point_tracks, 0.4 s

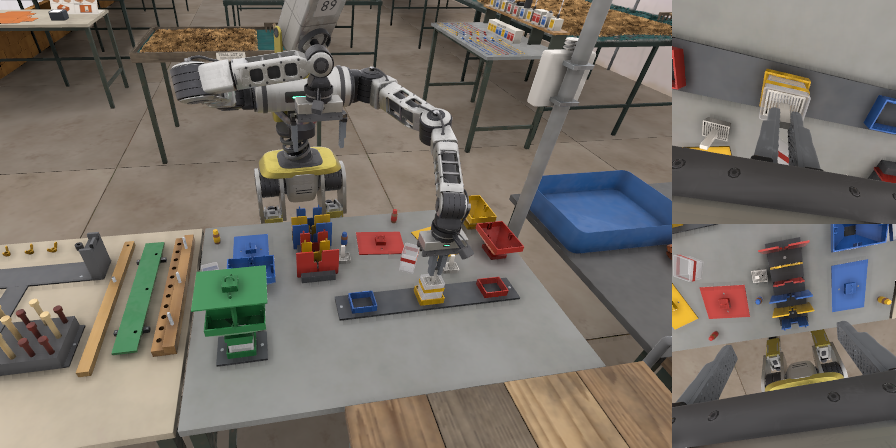R -45 -207 1041, -3 79 61, -97 12 -20, 110. L 262 122 1057, -3 79 61, -99 8 -15, 11. Base. Camera 1651, 3 -79 -61
0: (317.8, 98.2, 0.968)
1: (341.9, 141.4, 1.054)
2: (292.9, 145.5, 1.028)
10: (443.0, 234.0, 0.984)
11: (428.6, 269.6, 1.055)
12: (439.7, 268.5, 1.060)
base: (0.000, 0.000, 0.000)

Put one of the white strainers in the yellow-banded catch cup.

0: (317.8, 98.2, 0.968)
1: (341.9, 141.5, 1.054)
2: (293.0, 145.5, 1.028)
10: (440.0, 245.6, 1.007)
11: (426.6, 279.6, 1.078)
12: (436.6, 278.6, 1.083)
